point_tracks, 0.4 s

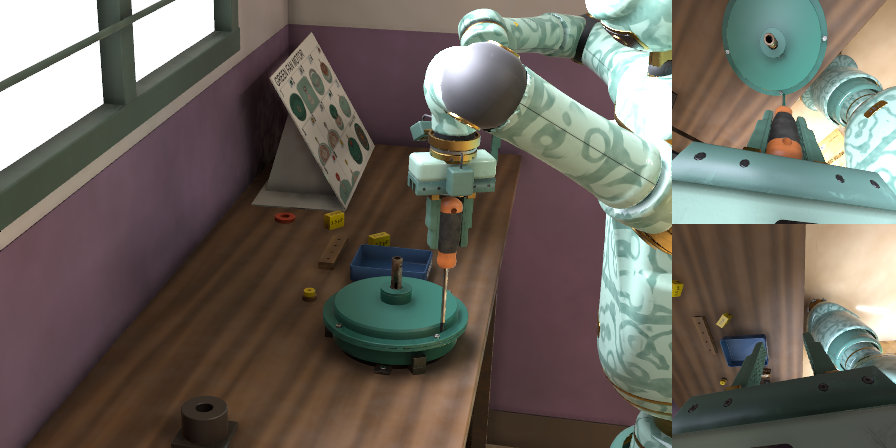R 243 -120 1951, -1 93 37, 100 3 -3, 52. L 156 19 1562, -3 93 36, 97 -6 22, 31. Base. Camera 801, 1 -93 -37
0: (478.8, 87.0, 1.907)
1: (453.9, 153.6, 1.953)
2: (495.5, 154.6, 1.950)
10: (452.0, 154.8, 1.519)
11: (464.0, 235.8, 1.568)
12: (428.9, 238.0, 1.557)
base: (0.000, 0.000, 0.000)

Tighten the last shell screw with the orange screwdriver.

0: (478.8, 87.1, 1.907)
1: (453.9, 153.7, 1.953)
2: (495.5, 154.7, 1.950)
10: (447.2, 155.7, 1.520)
11: (445.9, 232.4, 1.582)
12: (437.4, 242.9, 1.545)
